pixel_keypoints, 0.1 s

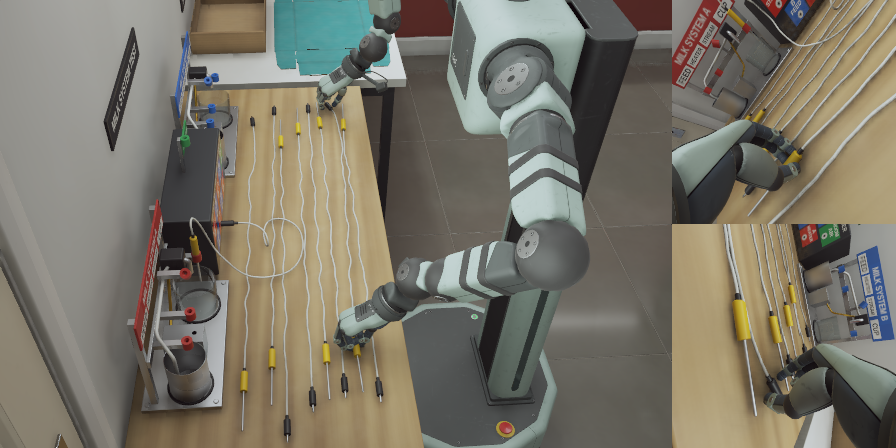R -19 -313 1842, -17 48 86, -90 28 -33, 11, tips 12 23 105, 12 57 106, 5 36 62, -9 34 55. L 37 216 1276, 0 74 67, 100 -4 4, 7, tips 13 -31 103, 20 -51 105, 4 -51 104, -9 -37 47. Base. Camera 1039, 1 -73 -68

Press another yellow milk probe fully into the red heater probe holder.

R499277500495320499487323500t501501500i500499500m500500500r500500499 L521610500525675500514676501t500487495i498508498m500507497r500500500 B500500500
